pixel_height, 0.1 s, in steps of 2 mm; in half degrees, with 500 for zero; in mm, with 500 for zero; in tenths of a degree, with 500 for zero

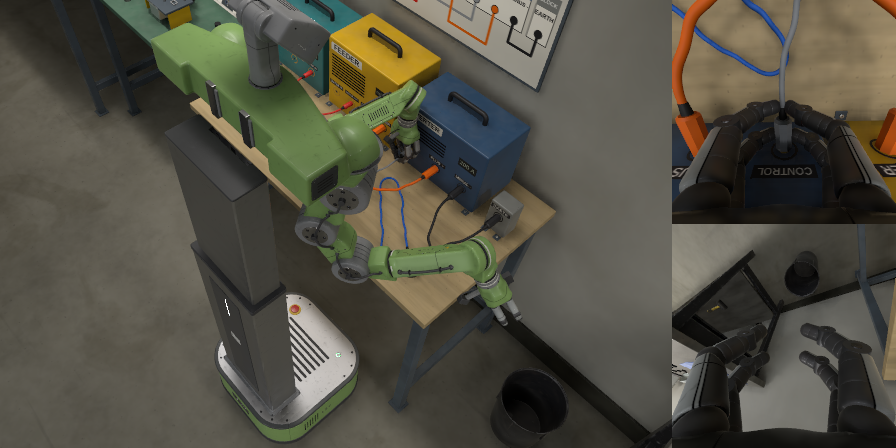R 460 1367 723, 48 87 -11, -21 23 95, 36, tips 18 -26 147, 18 26 146, -18 26 146, -18 -26 146. L 239 1439 1332, 1 100 0, -63 0 78, 2, tips 18 6 146, 18 -11 146, -18 -15 146, -18 15 145. Base. Camera 2337, 1 81 59, 100 -1 0

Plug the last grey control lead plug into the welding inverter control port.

R505310485500500500499t500499499i500500500m500500500r500500500 L403153449500500500498t500470480i500542470m500542471r500459473 B500500500
